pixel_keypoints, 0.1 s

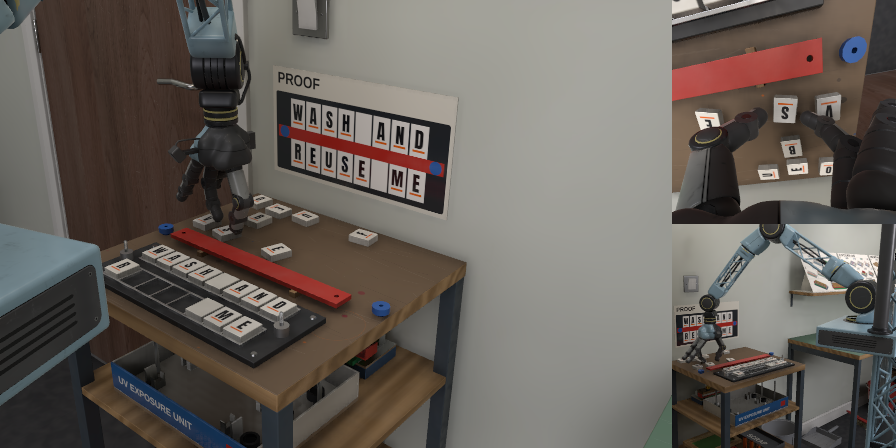R -204 -15 1240, -2 92 40, -61 -32 72, 44, tips 0 -35 176, 30 122 160, 0 33 178, -30 121 160. Base. Camera 524, 2 -92 -40

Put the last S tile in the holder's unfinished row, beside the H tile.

R387399502398498505383483500t500504499i500502498m500493499r500502498 B500500500
